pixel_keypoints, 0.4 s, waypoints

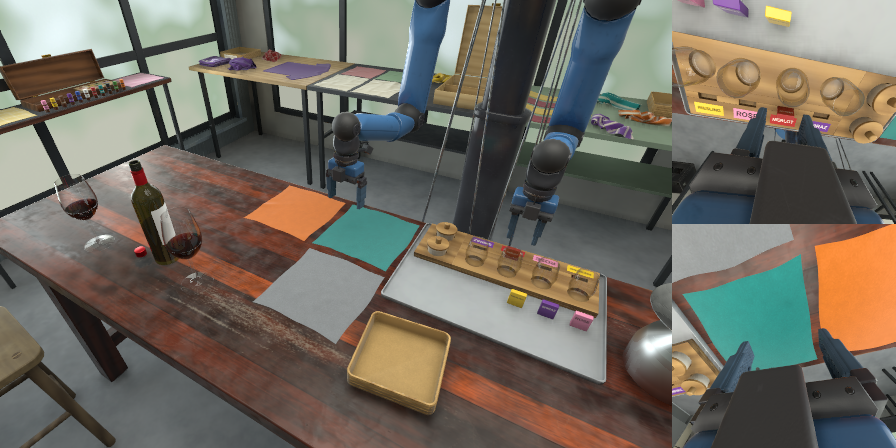R 30 -77 1123, 1 81 59, -80 -34 49, 94. L 480 30 965, 1 81 59, -86 -29 42, 48. Base. Camera 724, -1 -81 -59

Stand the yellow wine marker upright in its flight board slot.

R509406500 L703508401672562410703577407 B500500500
